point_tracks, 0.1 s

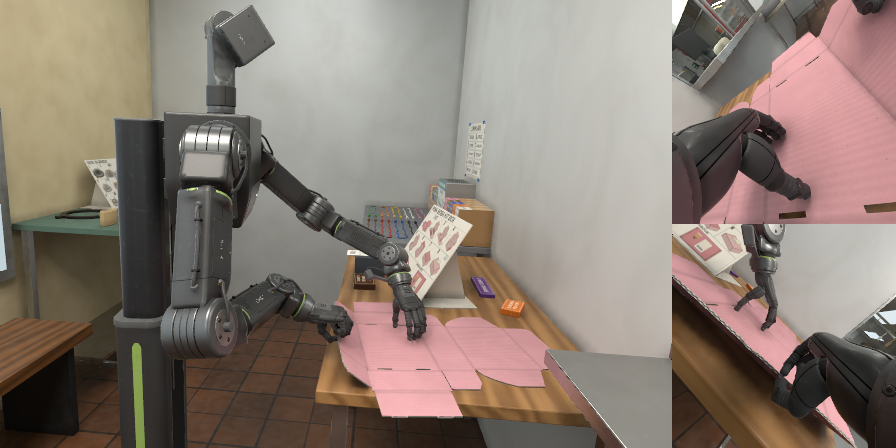R 16 271 1068, 37 90 24, 92 -40 7, 0, tips 15 30 91, 16 44 91, 5 38 53, -8 34 48, -18 34 43. L 177 279 1199, -4 99 17, -37 -17 91, 71, tips 13 3 105, 18 -81 105, 4 -81 105, -10 -81 102, -24 -81 89. Base. Camera 503, 4 -98 -19
0: (322.6, 294.6, 1.039)
1: (338.0, 340.5, 1.067)
2: (345.8, 336.9, 1.068)
3: (0.015, 0.030, 0.091)
4: (0.016, 0.044, 0.091)
5: (0.005, 0.038, 0.053)
6: (-0.008, 0.034, 0.048)
7: (-0.018, 0.034, 0.043)
10: (405.0, 285.1, 1.179)
11: (393.7, 322.6, 1.241)
12: (411.3, 335.8, 1.158)
13: (0.013, 0.003, 0.105)
14: (0.018, -0.081, 0.105)
15: (0.004, -0.081, 0.105)
16: (-0.010, -0.081, 0.102)
17: (-0.024, -0.081, 0.089)
base: (0.000, 0.000, 0.000)

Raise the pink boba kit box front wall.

0: (327.7, 293.3, 1.040)
1: (340.9, 339.4, 1.070)
2: (348.7, 335.8, 1.073)
3: (0.016, 0.036, 0.086)
4: (0.017, 0.038, 0.087)
5: (0.005, 0.038, 0.052)
10: (404.5, 288.4, 1.181)
11: (394.6, 326.9, 1.235)
12: (409.3, 337.9, 1.166)
13: (0.012, -0.004, 0.105)
15: (0.003, -0.081, 0.105)
16: (-0.010, -0.082, 0.102)
